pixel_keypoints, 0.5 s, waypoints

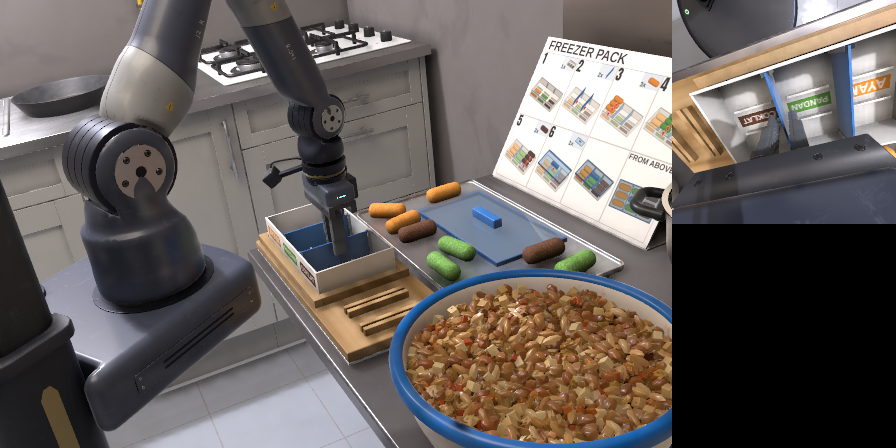R 1 34 1153, 14 89 42, -39 -35 85, 16. Base. Camera 1347, -14 -89 -43

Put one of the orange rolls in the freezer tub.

R506379518524487508508469526 B501500500
